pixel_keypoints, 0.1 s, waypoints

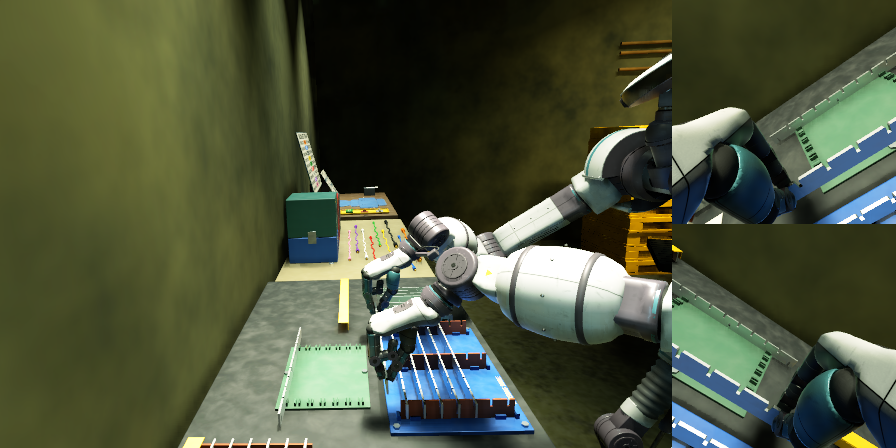R 111 227 1178, -9 97 21, -100 -10 1, 0, tips 22 50 152, 25 67 155, 9 56 79. L 101 294 861, -9 98 19, 100 9 -1, 0, tips 22 -51 153, 25 -68 155, 9 -56 79. Base. Camera 558, -4 -98 -20

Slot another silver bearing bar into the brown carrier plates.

R570558500569621501562620501t505534483i506465481m500499501 L592631500591716501581715501t505465483i508536481m500501500 B500501500
